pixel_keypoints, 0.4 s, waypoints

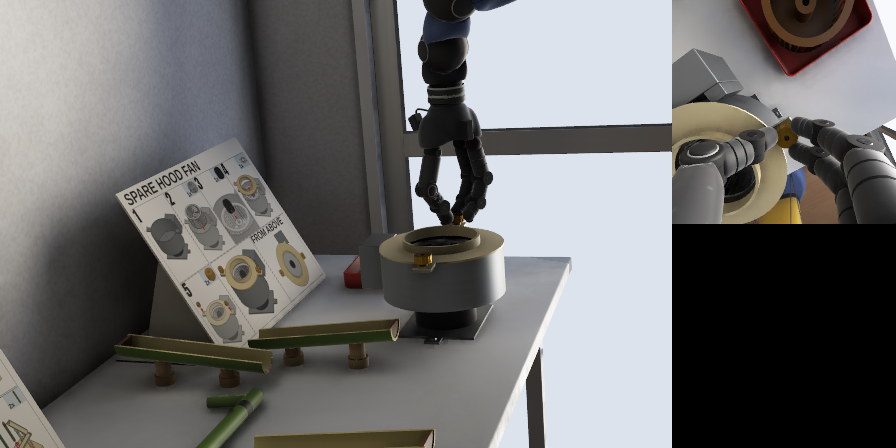R 192 -22 1819, 9 96 26, 80 -23 55, 12, tips 0 -18 176, 15 16 177, -15 16 176. Base. Camera 1412, -9 -96 -26

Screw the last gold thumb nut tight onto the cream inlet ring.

R611370502610478507623476496t500514494i500492497m500493497 B500500500
